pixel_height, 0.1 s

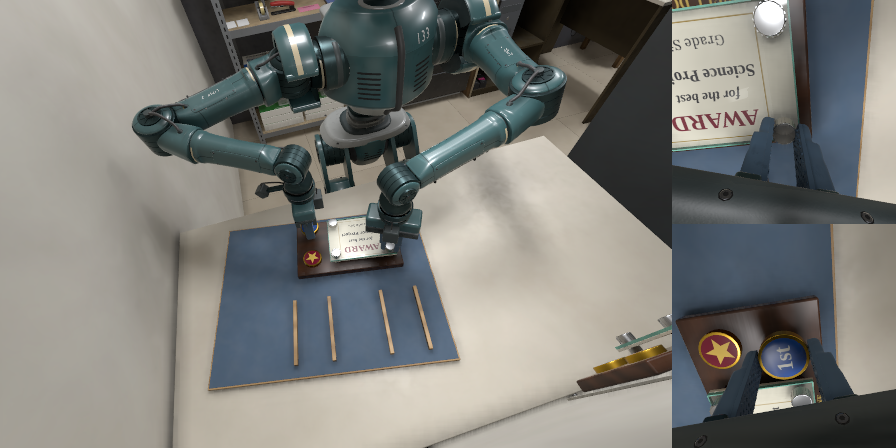R -117 613 443, 0 100 0, -16 0 99, 45. L 79 619 381, 0 100 0, 97 0 -24, 20. Base. Camera 685, -7 81 59, 100 8 0

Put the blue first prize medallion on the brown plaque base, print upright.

R309227063500500500490 L389244067500500500480 B500500500
